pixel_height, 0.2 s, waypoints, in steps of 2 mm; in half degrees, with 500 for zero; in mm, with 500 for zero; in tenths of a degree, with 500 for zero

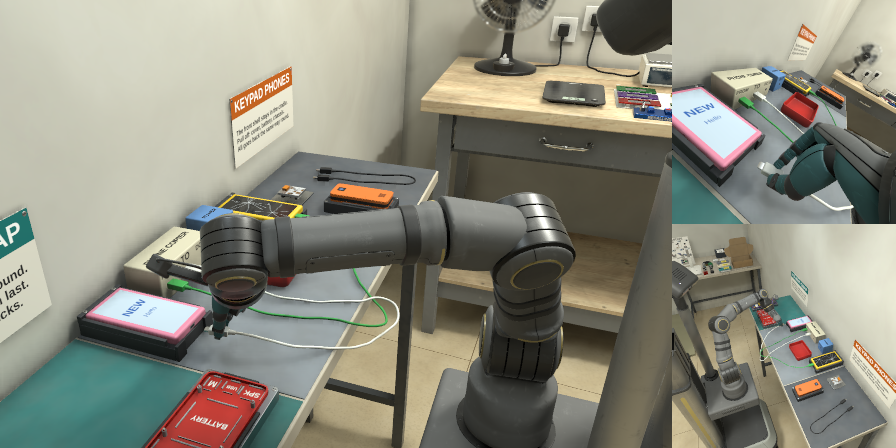R -145 481 636, -32 94 5, 26 3 96, 3, tips 12 26 104, 14 45 105, 5 38 53. Base. Camera 1377, 0 46 89, 100 0 0

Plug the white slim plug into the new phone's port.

R218324444500509500497t503509498i501491497m500500499
